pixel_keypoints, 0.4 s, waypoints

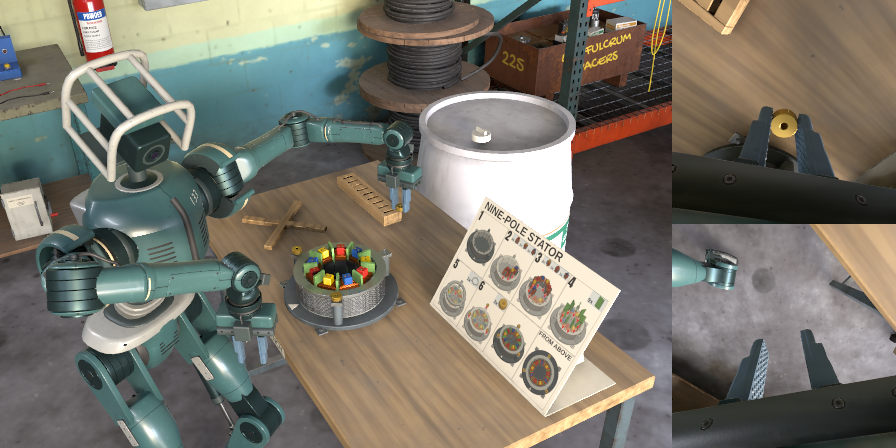R -167 264 1450, 6 84 54, 99 1 -12, 34. L 174 -49 1957, 7 85 53, 81 26 -53, 24. Base. Camera 1130, -5 -85 -53

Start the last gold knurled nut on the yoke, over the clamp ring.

R410625500403694500429696500 L552434446557495453548496442 B500500500
